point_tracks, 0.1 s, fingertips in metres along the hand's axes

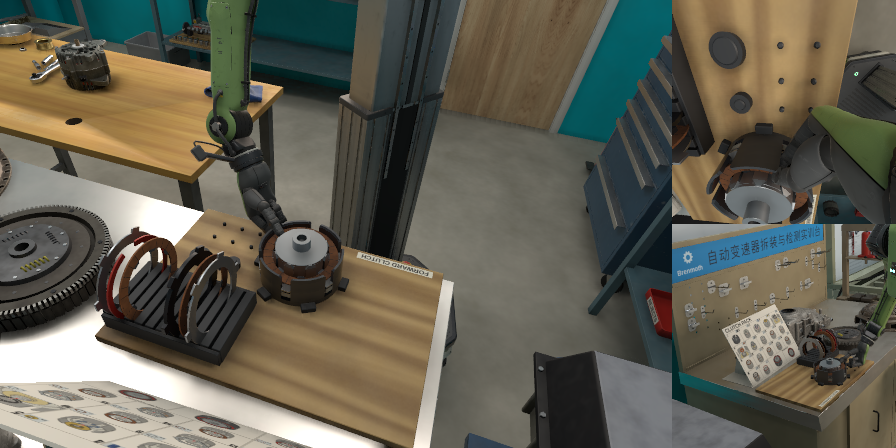R -107 17 790, 59 70 -41, -12 58 81, 0, tips 16 38 125, 17 51 124, 6 45 62, -10 43 56. Base. Camera 617, 7 -75 -66
0: (244.9, 189.4, 0.840)
1: (277.3, 229.1, 0.782)
2: (277.2, 235.1, 0.798)
3 thumb: (0.016, 0.038, 0.125)
4 index: (0.017, 0.051, 0.124)
5 middle: (0.006, 0.045, 0.062)
6 ring: (-0.010, 0.043, 0.056)
base: (0.000, 0.000, 0.000)

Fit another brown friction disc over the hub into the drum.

0: (245.2, 187.0, 0.838)
1: (277.1, 228.9, 0.784)
2: (276.7, 234.6, 0.801)
3 thumb: (0.018, 0.052, 0.120)
4 index: (0.018, 0.046, 0.122)
